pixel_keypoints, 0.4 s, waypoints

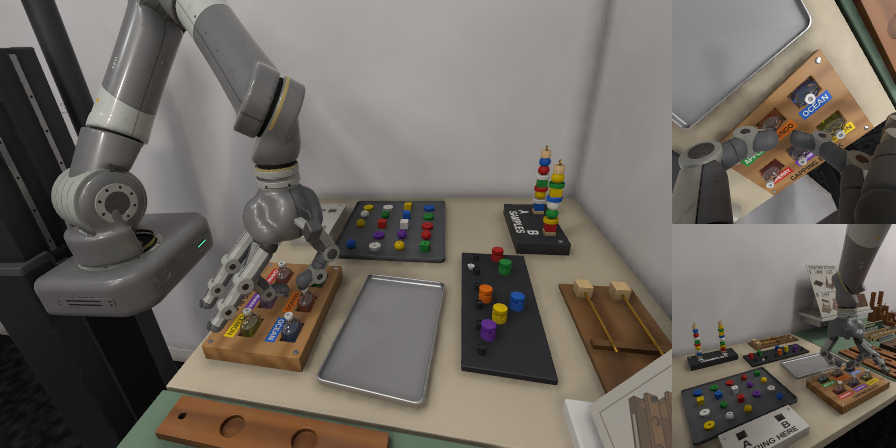R -67 105 569, 6 91 41, -87 25 -42, 13, tips 0 -19 156, 30 125 157, 0 17 160, -30 124 157. Base. Camera 391, -11 -90 -43

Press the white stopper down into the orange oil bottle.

R450512518469606517448618514t500499503i500500500m500500500r500501499 B500500500
